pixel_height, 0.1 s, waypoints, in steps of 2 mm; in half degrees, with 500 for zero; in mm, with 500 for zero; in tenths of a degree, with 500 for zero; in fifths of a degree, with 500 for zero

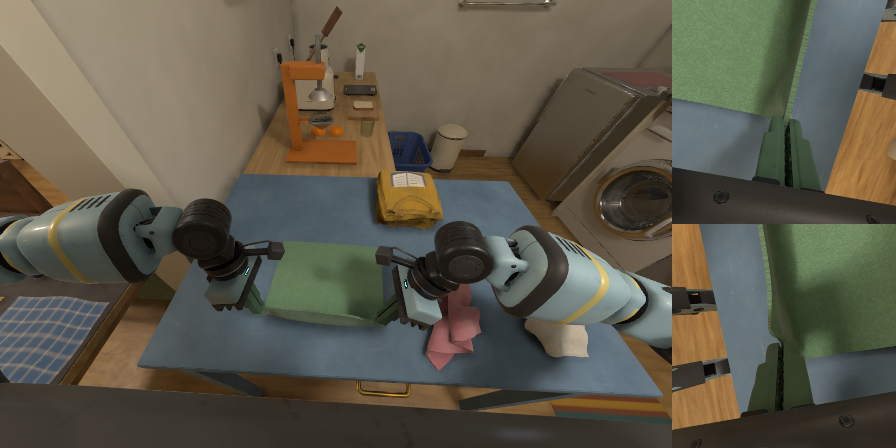R 96 466 170, -42 90 -13, 6 17 98, 3. L -163 463 190, 16 97 -17, -5 -17 -98, 2. Base. Head 3 48. Camera 1334, 0 74 67, 100 0 0

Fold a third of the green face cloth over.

R382307436495500501497 L257295438500500500498 B500500500 E501500
